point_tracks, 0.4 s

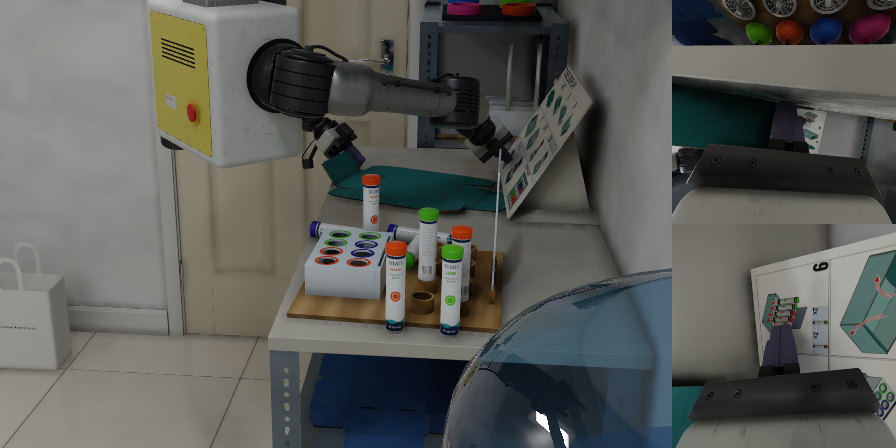R 409 -167 2265, 61 45 65, 72 -66 -22, 0. L 53 -155 2334, 69 71 -16, 49 -30 82, 0. Base. Camera 1528, 0 -94 -34
0: (478.2, 128.7, 2.187)
1: (500.3, 156.9, 2.268)
2: (506.6, 151.3, 2.263)
10: (323.3, 127.8, 2.353)
11: (358.2, 159.9, 2.342)
12: (354.5, 161.9, 2.326)
base: (0.000, 0.000, 0.000)

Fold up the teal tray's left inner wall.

0: (483.4, 130.7, 2.183)
1: (504.8, 159.5, 2.263)
2: (512.6, 152.5, 2.258)
10: (322.1, 129.1, 2.346)
11: (357.1, 161.3, 2.336)
12: (353.3, 163.2, 2.320)
